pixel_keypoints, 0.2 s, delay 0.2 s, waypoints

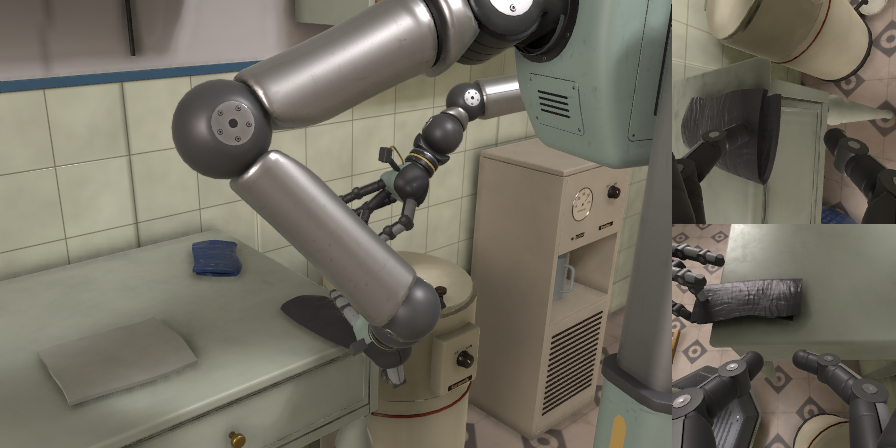R 66 15 1205, -58 79 -21, -65 -29 70, 23, tips 0 -26 144, 23 101 130, 0 15 144, -23 101 130. L 62 195 1044, -7 35 94, 43 86 -28, 60, tips 0 42 145, 23 -99 133, 0 -35 146, -23 -102 130. Camera 1393, 0 -94 -34

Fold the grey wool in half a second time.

R546482465517568462499555466t500502501i500502499m500508502r500502499 L549662499550721499526648500t500499500i500496497m500496500r500499500
